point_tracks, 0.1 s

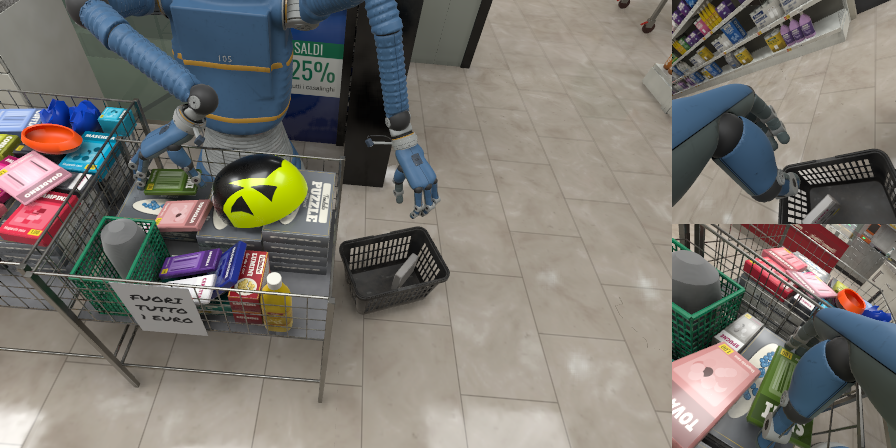R -522 -132 1258, -6 68 73, -100 1 -9, 154, tips 27 -16 197, 37 167 198, 7 166 199, -22 166 194. L 263 -69 1454, -2 68 73, -57 -61 55, 60, tips 27 -32 198, 37 -118 199, 7 -118 199, -22 -119 193. Camera 1644, 6 -64 -77
0: (160.7, 150.6, 1.170)
1: (198.6, 181.6, 1.266)
2: (142.0, 181.4, 1.250)
3: (0.027, -0.016, 0.197)
4: (0.037, 0.167, 0.198)
5: (0.007, 0.166, 0.199)
6: (-0.022, 0.166, 0.194)
10: (412.1, 179.1, 1.366)
11: (399.6, 197.9, 1.476)
12: (414.1, 210.5, 1.432)
13: (0.027, -0.032, 0.198)
14: (0.037, -0.118, 0.199)
15: (0.007, -0.118, 0.199)
16: (-0.022, -0.119, 0.193)

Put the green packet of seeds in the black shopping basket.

0: (155.1, 136.3, 1.125)
1: (192.9, 169.3, 1.221)
2: (138.3, 169.0, 1.206)
3: (0.026, 0.002, 0.201)
4: (0.037, 0.155, 0.203)
5: (0.007, 0.161, 0.200)
6: (-0.021, 0.163, 0.195)
10: (412.1, 179.1, 1.366)
11: (399.6, 198.0, 1.476)
12: (414.1, 210.5, 1.432)
13: (0.026, -0.032, 0.198)
14: (0.037, -0.117, 0.199)
16: (-0.022, -0.118, 0.193)
